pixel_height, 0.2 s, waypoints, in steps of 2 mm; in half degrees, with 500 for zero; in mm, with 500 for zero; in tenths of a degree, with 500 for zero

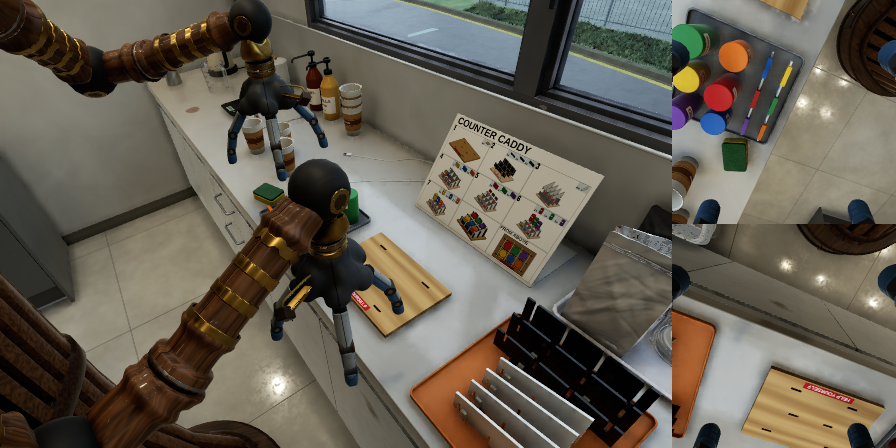R -49 576 411, 0 100 0, -19 0 98, 195, tips 0 -110 179, 109 0 179, 0 109 179, -109 0 179. L -181 458 823, 0 100 0, 19 0 -98, 195, tips 0 110 179, 110 0 179, 0 -110 179, -110 0 179. Base. Camera 1641, -6 65 76, 100 9 0

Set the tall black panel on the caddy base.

R337318533500500500500 L277148591 B522497540
